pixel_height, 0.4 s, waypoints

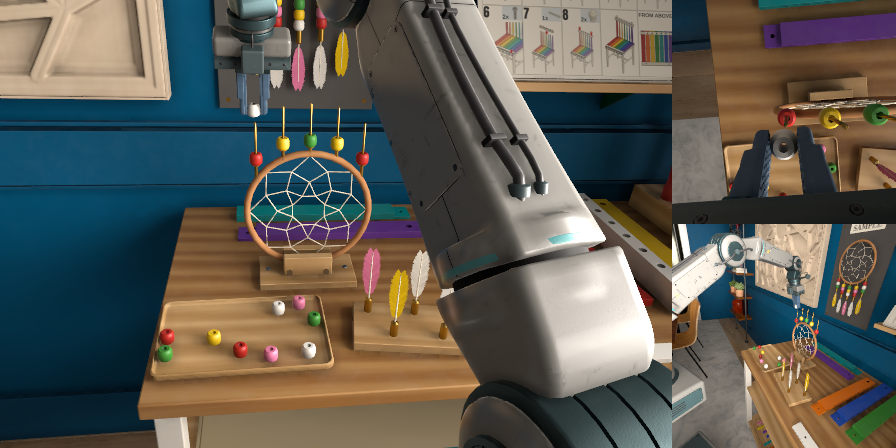R -119 255 857, -4 97 25, 99 0 14, 20. Base. Camera 590, 2 48 88, 100 -5 0

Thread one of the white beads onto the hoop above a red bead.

R253105331501500500489 B500500500
